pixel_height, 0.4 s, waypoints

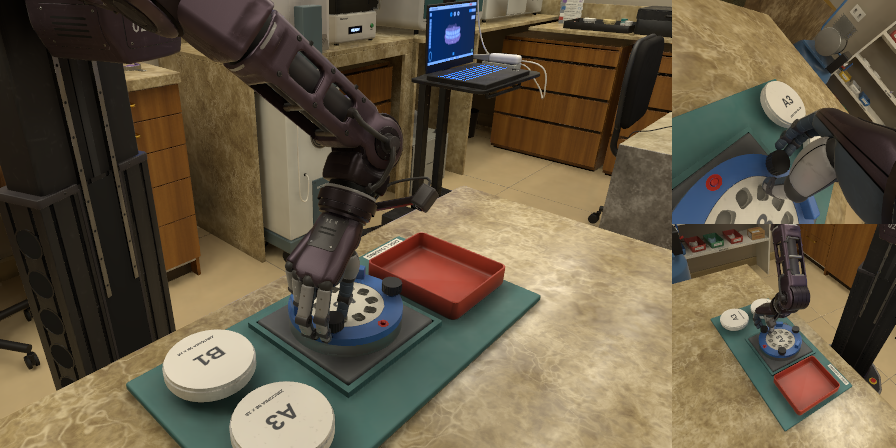R -5 364 482, 0 100 1, -53 1 -85, 32, tips 12 17 105, 20 62 105, 6 62 106, -8 34 56, -18 33 49. Base. Camera 427, 0 45 89, 100 0 0

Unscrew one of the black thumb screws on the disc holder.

R332319065500551501501t500500500m499500500r500500500l500499501 B500500500
